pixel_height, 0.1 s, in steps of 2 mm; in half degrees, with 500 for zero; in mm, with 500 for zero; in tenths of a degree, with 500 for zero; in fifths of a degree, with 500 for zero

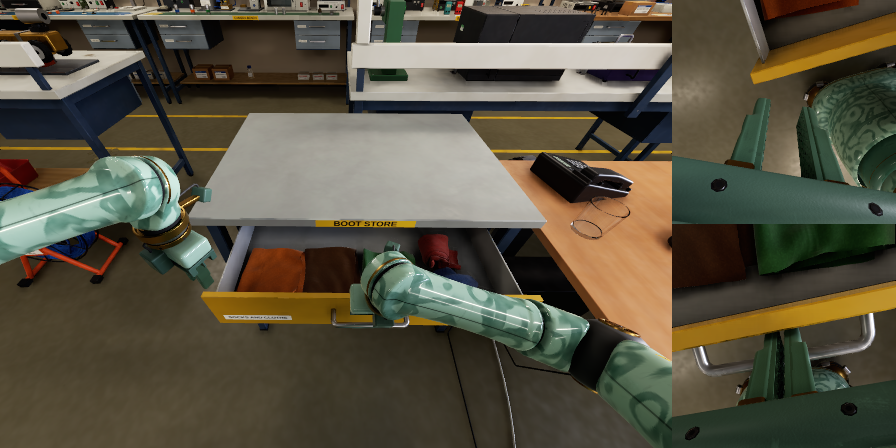R 81 512 250, 0 95 30, 100 0 0, 4. L -252 408 261, 0 100 1, 87 0 -50, 24. Base. Head 0 46. Camera 1263, 0 72 70, 100 0 0

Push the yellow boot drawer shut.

R373301375505500500503 L199276427 B500500500
